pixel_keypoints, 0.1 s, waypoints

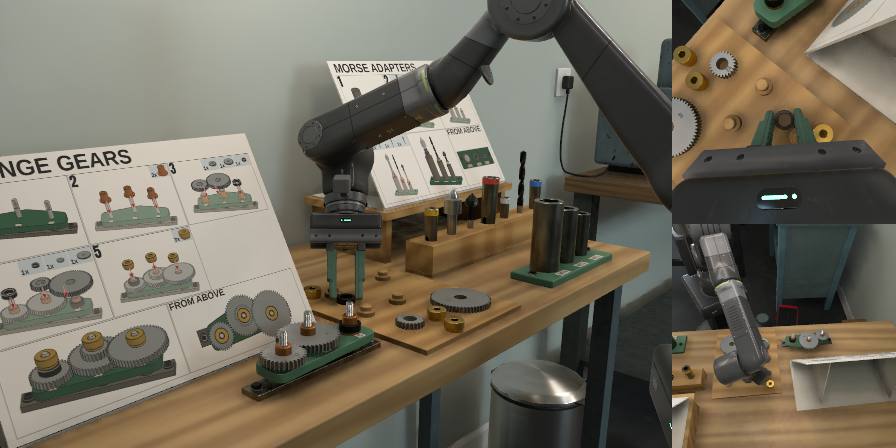R 15 103 1057, 0 96 -29, -100 0 -1, 28. Camera 365, 0 -97 -23

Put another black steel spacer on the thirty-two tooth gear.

R509474497521585497497585497
